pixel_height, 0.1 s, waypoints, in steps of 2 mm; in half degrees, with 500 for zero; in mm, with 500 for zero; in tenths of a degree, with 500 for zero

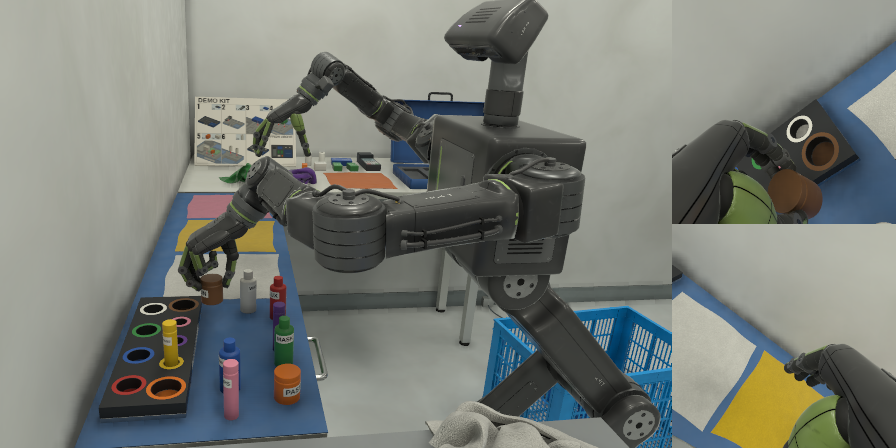R -115 262 1312, 0 100 0, -99 0 -17, 96, tips 15 -12 123, 21 106 124, 4 106 125, -13 107 122, -28 104 102. L -209 431 921, 0 100 -1, 99 0 17, 33, tips 15 -21 124, 23 -69 126, 6 -69 125, -10 -42 56, -22 -41 51. Base. Camera 1321, 2 32 95, 100 -5 0

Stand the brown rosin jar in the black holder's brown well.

R283150530500500500500 L183277442501500500485t501488497i499506499m501506498r499499499l500499499 B499500500
